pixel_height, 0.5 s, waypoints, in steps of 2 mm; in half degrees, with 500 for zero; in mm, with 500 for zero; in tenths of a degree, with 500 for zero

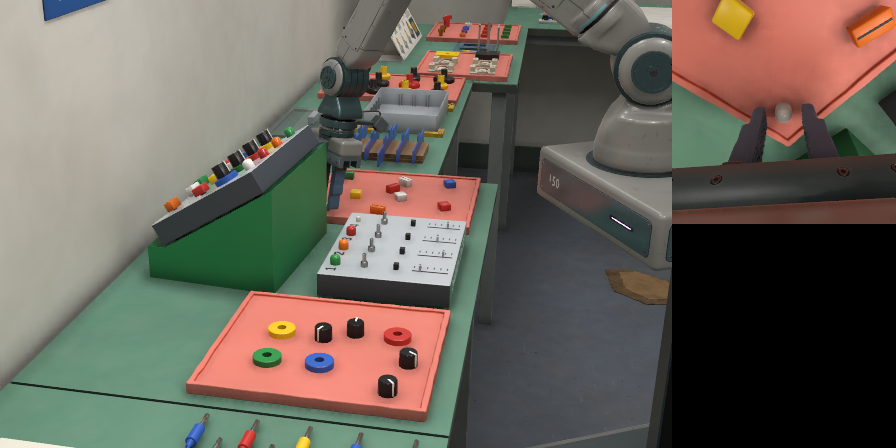R -17 607 1643, -14 99 -9, 54 0 -84, 32. Base. Camera 1420, 0 37 93, 100 0 0

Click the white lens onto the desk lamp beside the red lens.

R326198406500500500468 B500500500
